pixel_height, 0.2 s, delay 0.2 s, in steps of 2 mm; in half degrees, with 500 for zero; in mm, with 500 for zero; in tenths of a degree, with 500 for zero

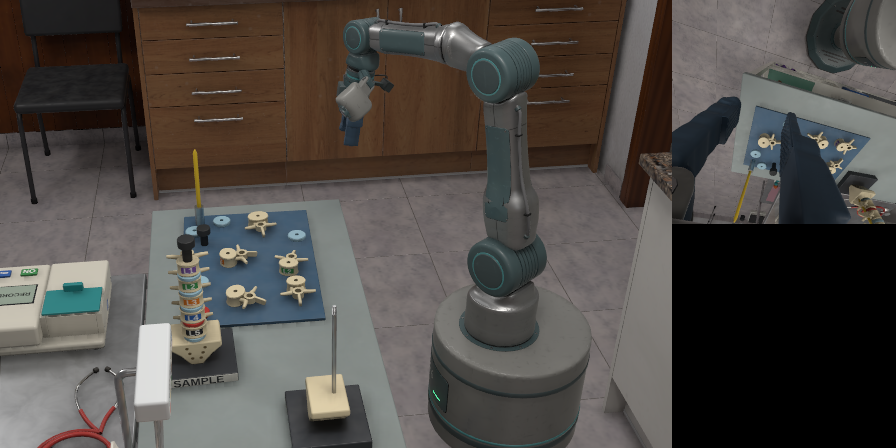R 39 964 1921, -12 99 -4, 13 -2 -99, 53. Base. Camera 2044, 0 53 85, 100 0 0

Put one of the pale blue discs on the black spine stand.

R316164524496500513500 B500500500
